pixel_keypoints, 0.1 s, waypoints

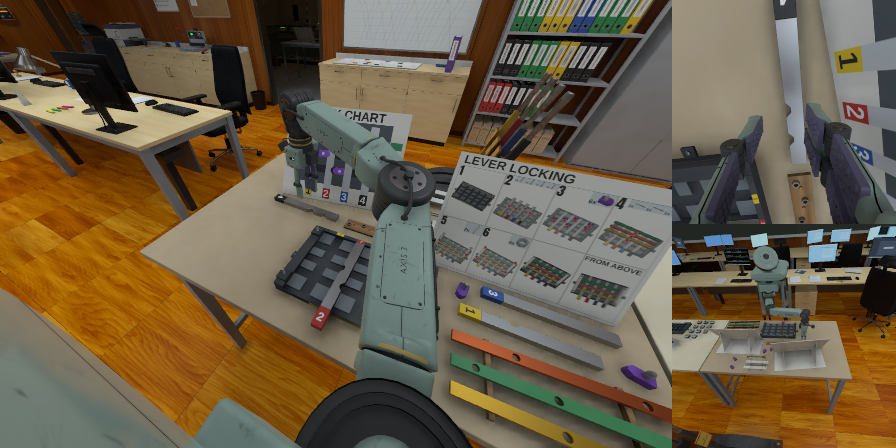R -98 -113 722, -1 74 67, 57 -55 61, 42. Base. Camera 513, 0 -73 -68

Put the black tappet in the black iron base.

R464409562463465557473450557 B499500500
